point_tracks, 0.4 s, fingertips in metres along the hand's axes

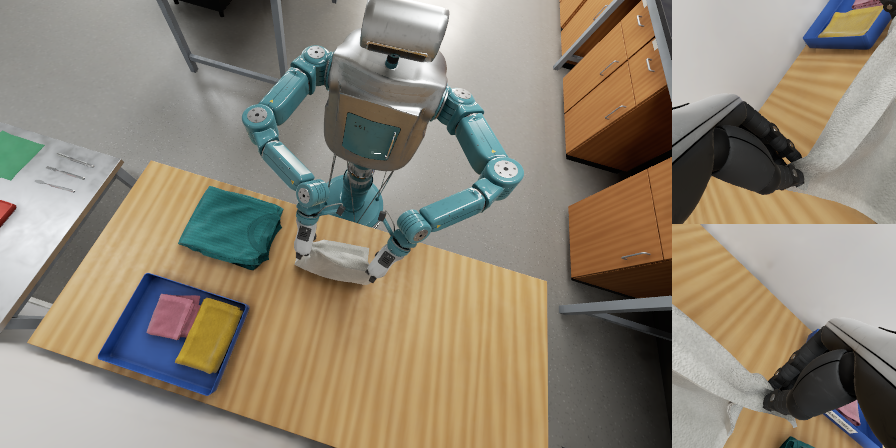R -94 84 850, -7 36 93, -30 88 -37, 1, tips 14 34 126, 20 51 126, 4 50 125. L 115 146 836, -7 36 93, 58 -75 34, 2, tips 14 -35 126, 22 -53 126, 3 -51 126. Base. Camera 1887, 7 -36 -93
0: (304.5, 237.7, 0.738)
1: (306.8, 246.2, 0.854)
2: (304.6, 252.3, 0.846)
3 thumb: (0.014, 0.034, 0.126)
4 index: (0.020, 0.051, 0.126)
5 middle: (0.004, 0.050, 0.125)
10: (380.2, 260.6, 0.725)
11: (373.3, 266.5, 0.840)
12: (369.6, 272.2, 0.833)
13 thumb: (0.014, -0.035, 0.126)
14 index: (0.022, -0.053, 0.126)
15 middle: (0.003, -0.051, 0.126)
base: (0.000, 0.000, 0.000)

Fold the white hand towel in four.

0: (307.8, 222.7, 0.717)
1: (310.2, 232.9, 0.833)
2: (307.8, 238.6, 0.826)
3 thumb: (0.016, 0.053, 0.120)
4 index: (0.020, 0.039, 0.122)
5 middle: (0.005, 0.046, 0.124)
10: (385.7, 245.7, 0.703)
11: (378.1, 253.6, 0.819)
12: (374.7, 258.8, 0.812)
13 thumb: (0.017, -0.055, 0.119)
14 index: (0.021, -0.042, 0.121)
15 middle: (0.004, -0.045, 0.123)
